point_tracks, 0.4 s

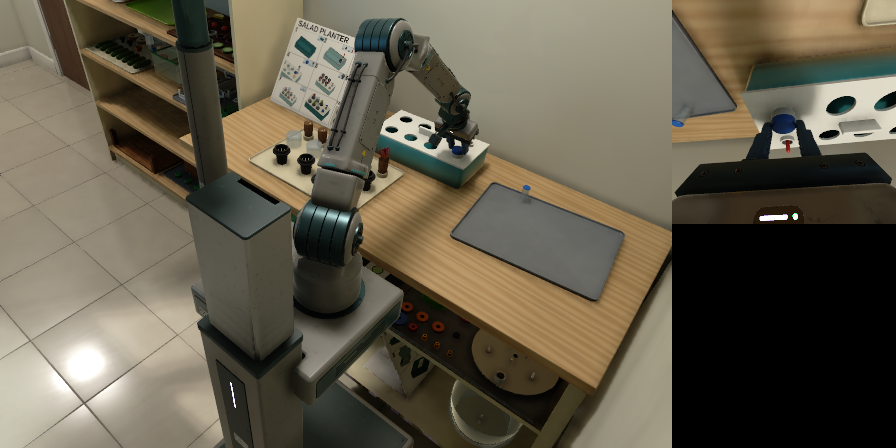R 354 -223 1491, 27 43 86, -77 -44 46, 34. Base. Camera 906, 4 -75 -66
0: (454.5, 121.0, 1.388)
1: (465.8, 149.5, 1.479)
2: (449.3, 142.5, 1.504)
base: (0.000, 0.000, 0.000)

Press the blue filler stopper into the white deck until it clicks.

0: (454.9, 119.3, 1.385)
1: (464.6, 147.3, 1.478)
2: (451.1, 141.6, 1.498)
